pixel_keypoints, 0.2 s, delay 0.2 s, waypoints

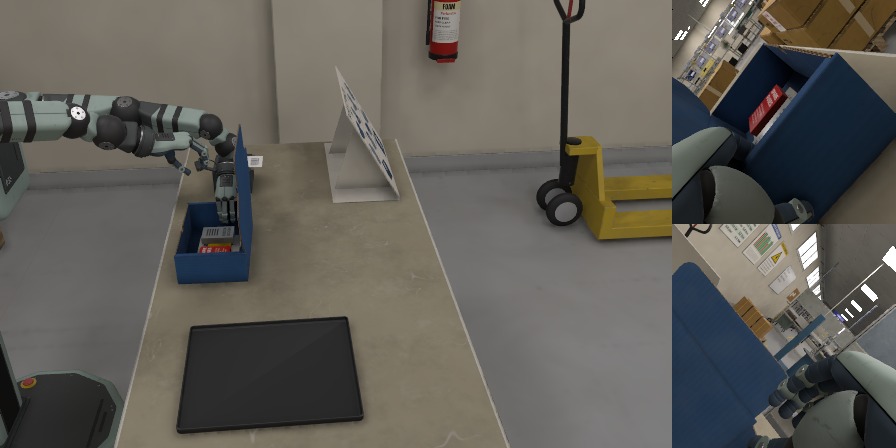R -308 -127 1563, 40 66 64, 84 -53 1, 26, tips 13 20 105, 18 59 106, 4 59 106, -11 59 102. L -296 -13 1909, 2 94 35, -5 -35 94, 3, tips 13 -29 104, 16 -45 105, 6 -45 105, -10 -46 102. Base. Camera 975, -1 -86 -50

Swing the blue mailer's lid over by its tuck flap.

R358320519380380527394367523t500500500i500500500m500500500r500501500 L385431501389494500388497504t505469484i500518491m498507497r501506498 B500500500
